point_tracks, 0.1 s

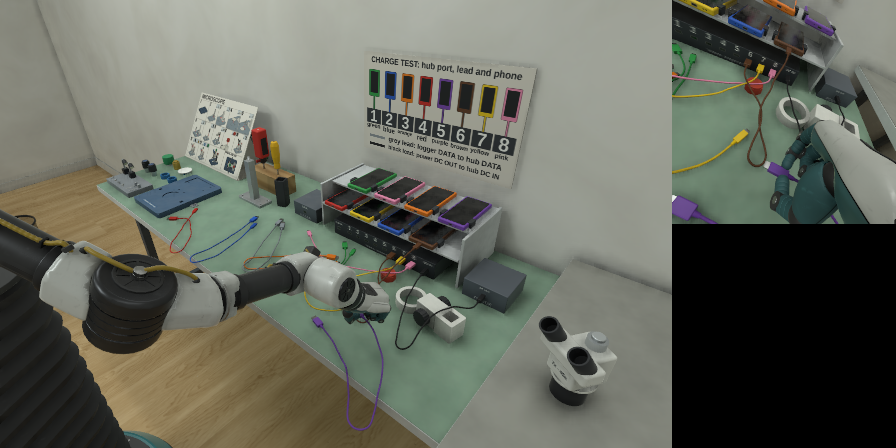R 56 206 884, -8 74 66, 84 -31 45, 2, tips 18 35 106, 18 57 108, 7 45 63, -10 42 56, -22 42 51. Base. Camera 1442, -4 -85 -52
0: (367.7, 281.2, 0.804)
1: (356.5, 318.6, 0.879)
2: (364.4, 314.5, 0.889)
3: (0.018, 0.035, 0.106)
4: (0.018, 0.057, 0.108)
5: (0.007, 0.045, 0.063)
6: (-0.010, 0.042, 0.056)
7: (-0.022, 0.042, 0.051)
base: (0.000, 0.000, 0.000)

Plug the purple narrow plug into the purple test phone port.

0: (360.8, 267.7, 0.805)
1: (351.5, 305.5, 0.882)
2: (359.4, 302.4, 0.889)
3: (0.018, 0.043, 0.102)
4: (0.020, 0.049, 0.103)
6: (-0.011, 0.043, 0.055)
7: (-0.021, 0.041, 0.052)
